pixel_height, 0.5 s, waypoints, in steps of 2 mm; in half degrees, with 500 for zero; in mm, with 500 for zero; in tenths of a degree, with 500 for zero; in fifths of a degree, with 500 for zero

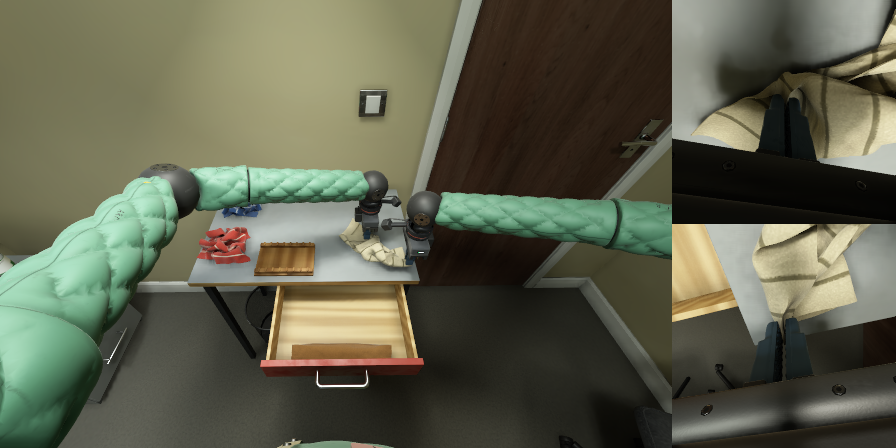R 218 673 494, 0 100 0, 0 0 100, 6. L 102 701 618, 0 100 0, 0 0 -100, 2. Base. Head 0 46. Camera 1517, 0 72 69, 100 0 0

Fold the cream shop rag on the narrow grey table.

R412258427500500500501 L366235406500500500499 B500500500
